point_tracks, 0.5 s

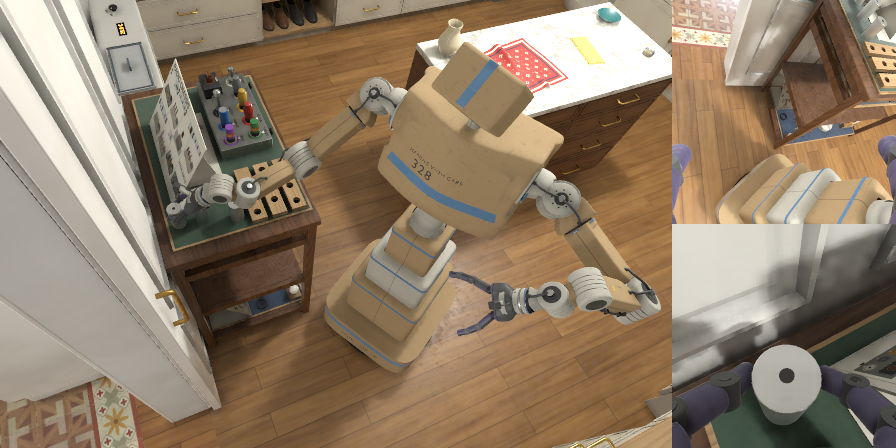R -504 -43 1430, -77 24 59, 14 -84 53, 37, tips 0 -26 145, 0 28 146. L 313 203 1174, -76 14 63, -12 -99 7, 126, tips 0 75 146, 0 -74 147. Base. Camera 2224, 8 -52 -85
0: (196.2, 198.9, 1.359)
1: (170.2, 216.9, 1.415)
2: (176.3, 201.9, 1.445)
3: (0.000, -0.026, 0.145)
4: (0.000, 0.028, 0.146)
10: (504.0, 300.8, 1.098)
11: (453.3, 273.9, 1.179)
12: (461.4, 331.2, 1.168)
13: (0.000, 0.075, 0.146)
14: (0.000, -0.074, 0.147)
base: (0.000, 0.000, 0.000)

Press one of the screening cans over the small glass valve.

0: (195.6, 171.2, 1.269)
1: (172.4, 194.4, 1.331)
2: (175.3, 182.6, 1.353)
3: (0.000, 0.007, 0.129)
4: (0.000, -0.021, 0.119)
10: (504.1, 300.7, 1.098)
11: (453.4, 273.8, 1.179)
12: (461.5, 331.1, 1.169)
